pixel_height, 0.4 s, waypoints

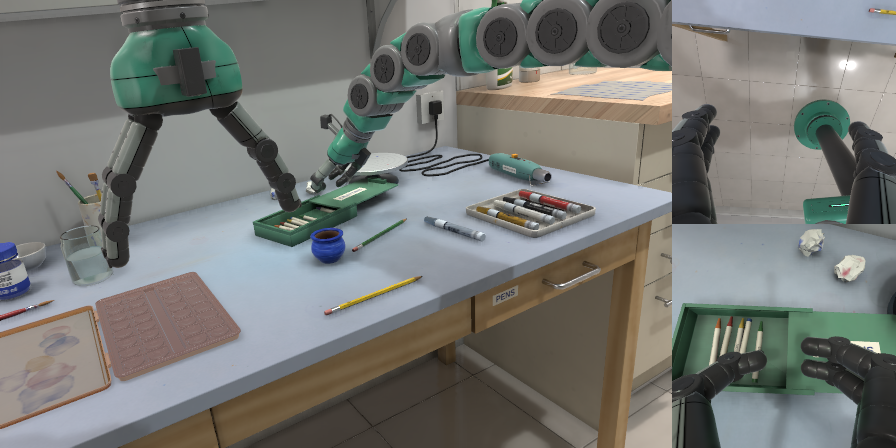R -50 309 1046, -46 78 41, 63 -4 78, 30, tips 0 -24 130, 12 23 131, -12 23 131. L -121 136 400, 0 100 0, 85 0 52, 126, tips 0 75 145, 12 -74 147, -12 -74 147. Camera 384, -4 36 93, 99 10 0

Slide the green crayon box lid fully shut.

R374173075503480494501t500500500i500501500m500501500 L206217248500500500500
